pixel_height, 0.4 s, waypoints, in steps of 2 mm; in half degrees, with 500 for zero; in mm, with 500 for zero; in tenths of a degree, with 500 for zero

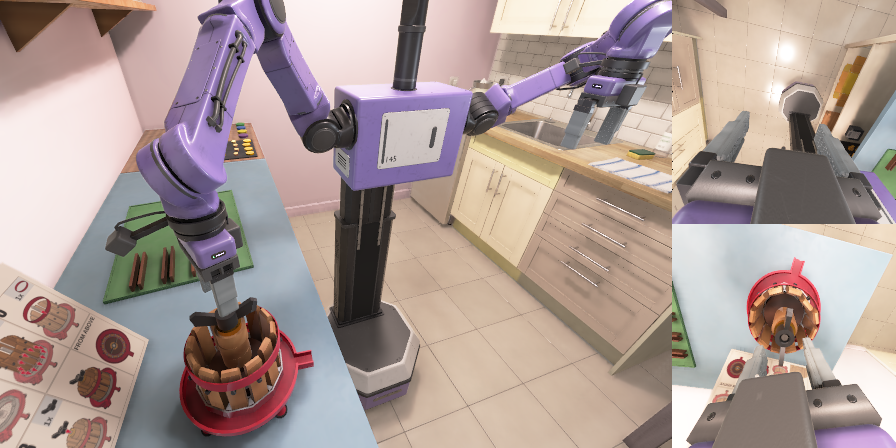R -173 351 325, -1 100 -1, 66 0 -76, 52. L 542 200 637, 0 100 0, -94 0 -34, 94. Base. Camera 1468, 1 56 83, 100 -2 0

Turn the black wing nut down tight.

R224312536501499499504 L587139633 B500500500
